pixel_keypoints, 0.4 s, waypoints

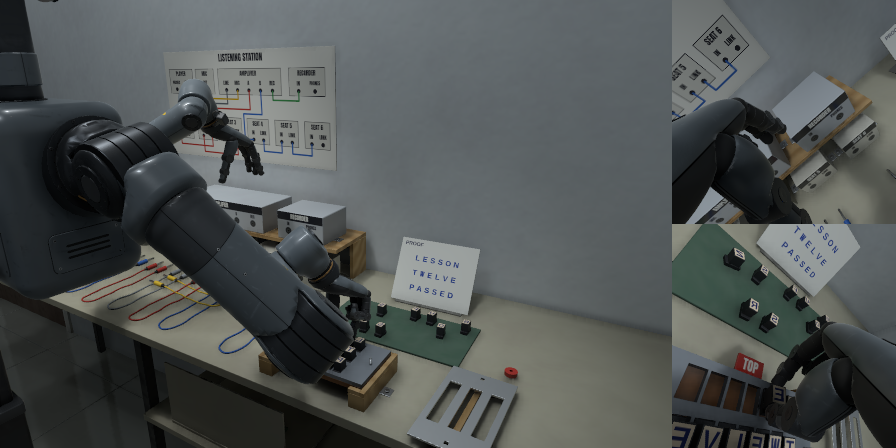R 30 223 1006, 11 99 9, 79 -14 60, 7, tips 17 29 123, 25 61 125, 6 44 67, -13 42 59. L -245 -128 1240, 1 95 31, -61 25 -75, 96, tips 17 13 122, 29 -106 123, 6 -107 125, -18 -107 121. Base. Camera 607, -1 -95 -31

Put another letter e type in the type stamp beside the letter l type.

R515587470511669497519664493t501505499i500496498m500500500r500499501 L401354500 B500500500
